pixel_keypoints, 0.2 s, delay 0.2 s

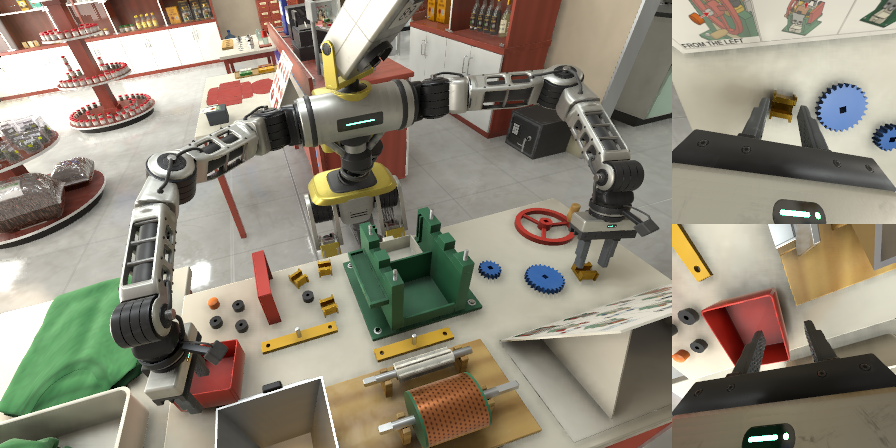R -247 295 589, 11 77 63, 11 62 -78, 55. L 592 87 761, 10 88 46, -99 5 11, 40. Base. Camera 661, -11 -77 -63

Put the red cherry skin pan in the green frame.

R334689502367712501358774501 L766483502739553501766552501 B497500500
